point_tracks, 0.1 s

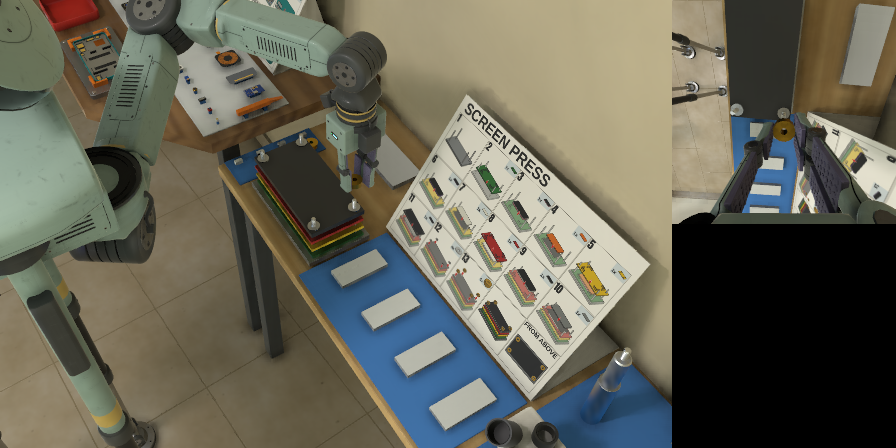R 33 -81 1288, 1 64 77, 81 -45 37, 25. Camera 1099, -1 -64 -77
0: (355.0, 124.3, 1.196)
1: (343.6, 181.6, 1.280)
2: (364.6, 170.4, 1.296)

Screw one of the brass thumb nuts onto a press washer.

0: (354.9, 128.5, 1.203)
1: (346.3, 183.7, 1.289)
2: (361.9, 175.4, 1.301)
